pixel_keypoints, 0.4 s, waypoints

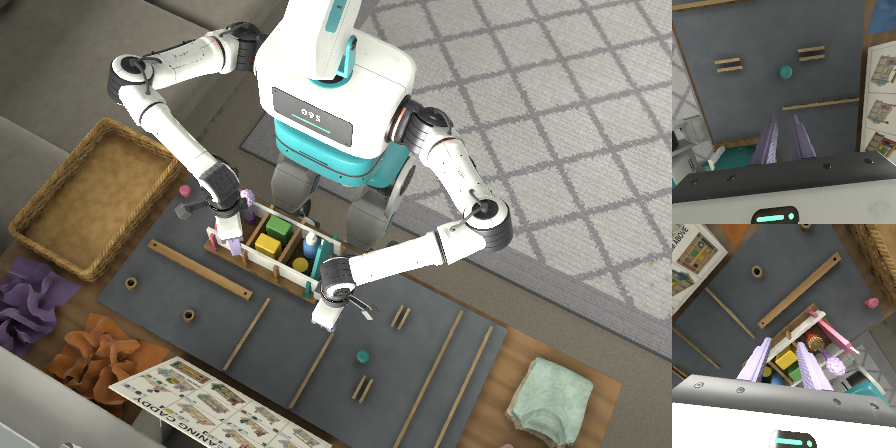R -231 35 1530, -2 44 90, -22 -88 43, 48. L -4 217 1518, -3 45 89, -46 79 -41, 24. Base. Camera 1583, 3 -45 -89

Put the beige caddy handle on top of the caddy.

R375515528377567526388530526 L499614500493653500501629500 B500500500
